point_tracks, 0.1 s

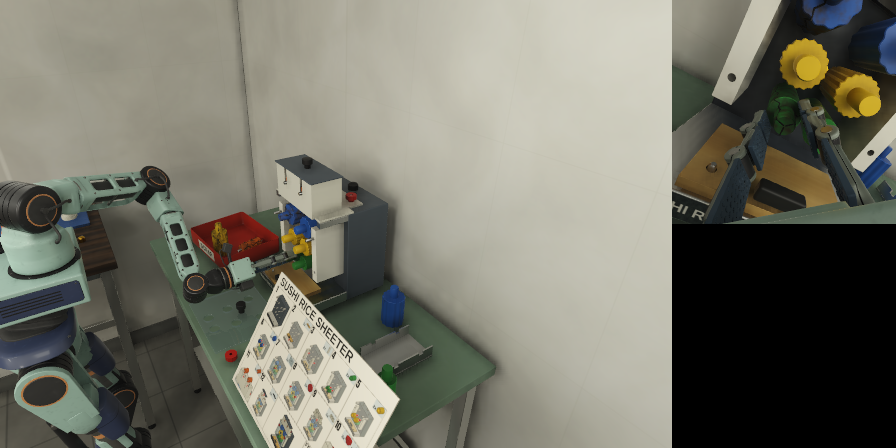R -148 101 1325, 84 -26 48, 38 -34 -86, 37. Base. Camera 841, 0 -88 -48
0: (249.1, 268.8, 1.268)
1: (283.4, 258.9, 1.350)
2: (288.8, 253.7, 1.301)
base: (0.000, 0.000, 0.000)

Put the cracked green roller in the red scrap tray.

0: (249.2, 268.4, 1.270)
1: (285.3, 257.0, 1.335)
2: (287.2, 255.2, 1.317)
